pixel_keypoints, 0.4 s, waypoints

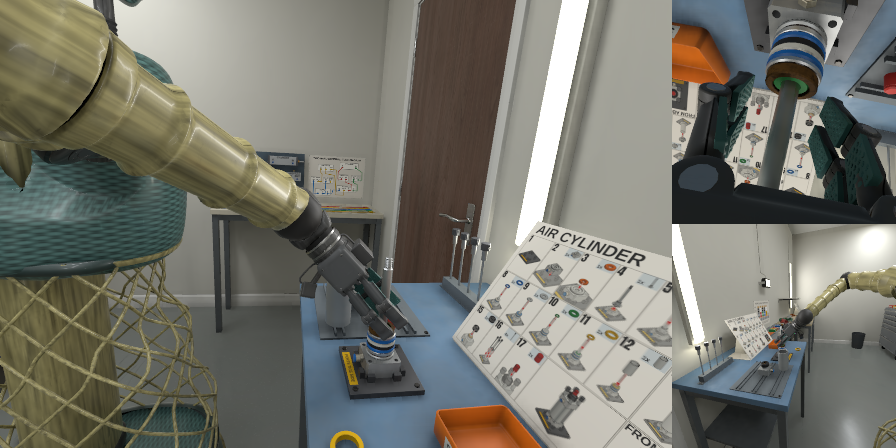R 88 152 526, 67 73 14, 4 -22 97, 63. Base. Camera 376, 6 -97 -22

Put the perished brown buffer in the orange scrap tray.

R505560502 B500500500
